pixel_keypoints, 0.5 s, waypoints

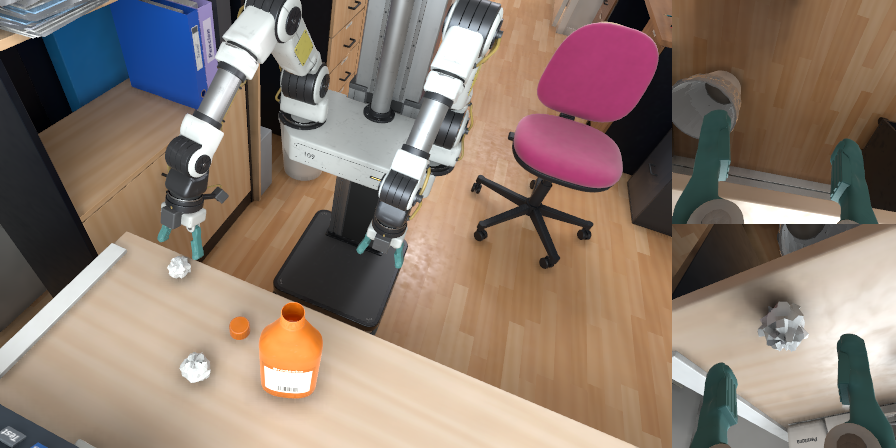R -316 41 858, -25 84 47, 88 40 -24, 72. L 96 66 920, -11 67 74, 92 35 -18, 72. Camera 1512, 11 -67 -73

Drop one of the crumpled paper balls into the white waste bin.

R348493537 L554488501
